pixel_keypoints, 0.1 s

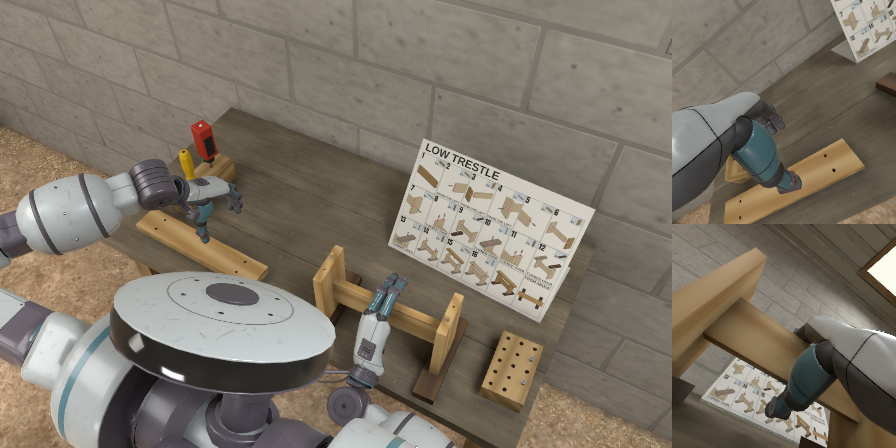R 129 170 1313, 51 -55 66, 4 -75 -66, 98, tips 21 -1 153, 30 117 155, 6 117 155. L -282 -7 1414, 5 64 77, -55 66 -51, 89, tips 21 -3 153, 30 -113 154, 6 -113 154. Base. Camera 1222, -4 -64 -77

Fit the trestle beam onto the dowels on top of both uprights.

R531664500553637502559582498t500500500i500501500m500500500 L360453522356525519386479521t500501500m500500500
